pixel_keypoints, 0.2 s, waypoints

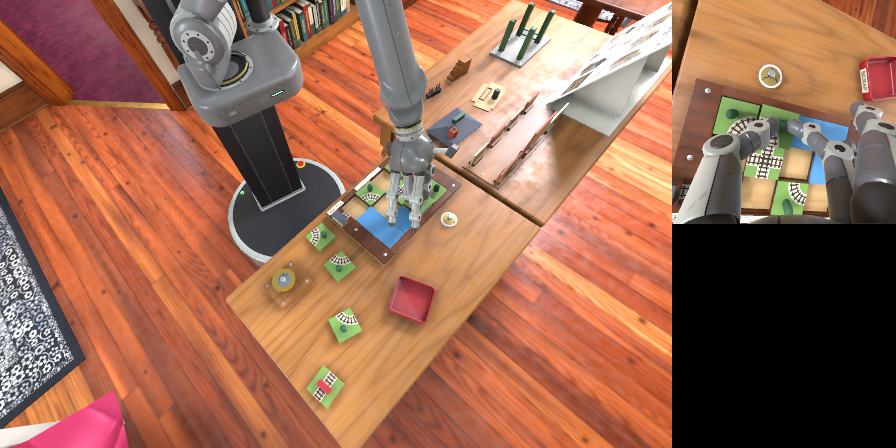R 216 -69 786, 30 73 61, -57 65 -50, 9, tips 0 -18 176, 30 95 177, 0 14 178, -30 98 175. Base. Camera 753, -9 -45 -89

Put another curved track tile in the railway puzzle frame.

R575402504584457503580465509t500511496i500500500m500483493r500500500 B500500500
